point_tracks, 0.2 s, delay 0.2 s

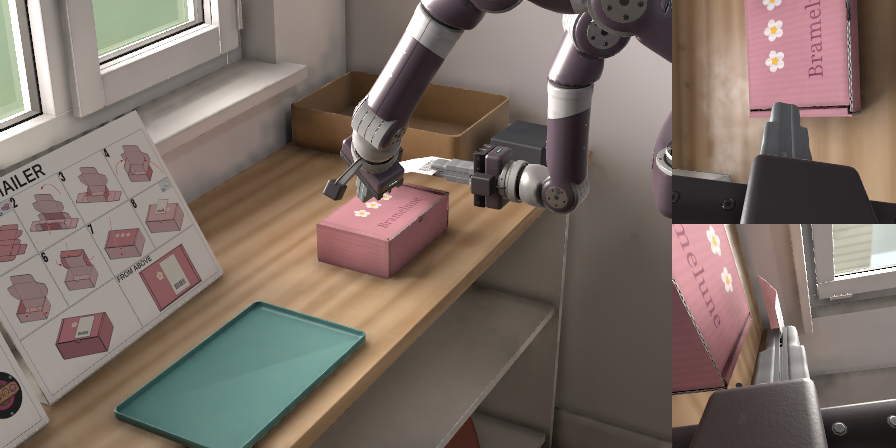R 178 -95 1907, -85 -18 50, -6 -90 -42, 0. L 49 -51 1769, -6 42 91, 60 74 -30, 0. Base. Camera 877, -2 -90 -44
0: (504.6, 178.3, 1.847)
1: (439.7, 172.4, 1.911)
2: (439.5, 161.4, 1.902)
10: (372.8, 154.7, 1.661)
11: (370.1, 195.2, 1.766)
12: (362.4, 185.9, 1.773)
base: (0.000, 0.000, 0.000)

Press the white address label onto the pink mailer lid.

0: (480.1, 197.1, 1.795)
1: (414.4, 192.7, 1.860)
2: (413.7, 181.6, 1.852)
10: (353.6, 146.0, 1.706)
11: (352.3, 185.6, 1.812)
12: (345.0, 176.5, 1.819)
